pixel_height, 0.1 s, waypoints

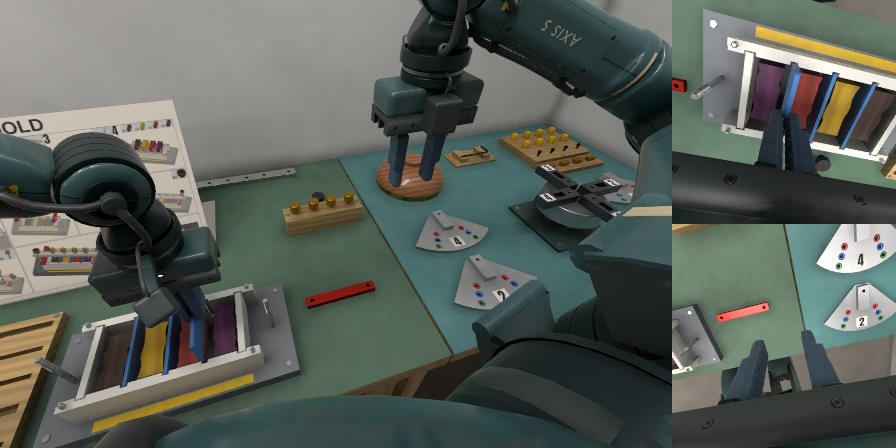R 102 226 335, 1 100 0, 96 -1 29, 36. L -188 347 198, 0 100 1, -95 0 -30, 5. Base. Camera 464, 0 69 72, 100 0 0

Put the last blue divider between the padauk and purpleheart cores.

R410172239 L193312110500500501495 B500500500
